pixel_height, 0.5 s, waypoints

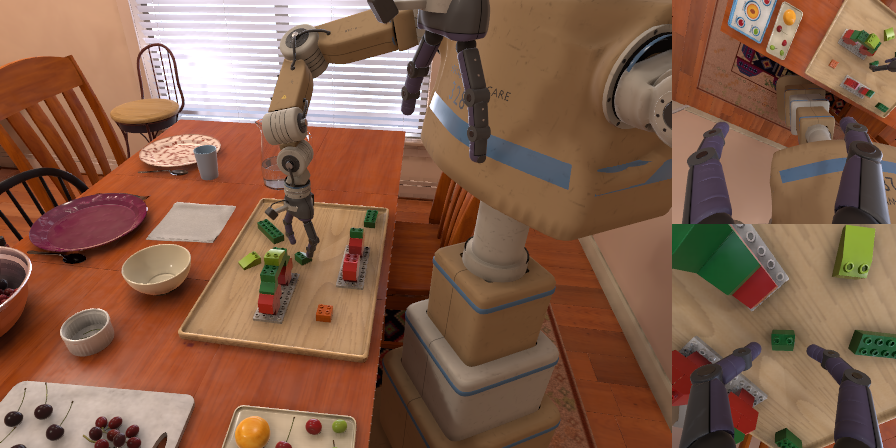R -93 642 887, 0 100 0, -63 0 78, 53, tips 0 -35 146, 0 35 147. L 114 182 482, 0 100 0, -34 0 94, 126, tips 0 75 146, 0 -74 147. Base. Camera 695, -1 55 84, 100 1 0

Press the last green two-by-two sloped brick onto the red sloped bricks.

R301254027500500500486t500508500i500492500 L438123513 B500500500
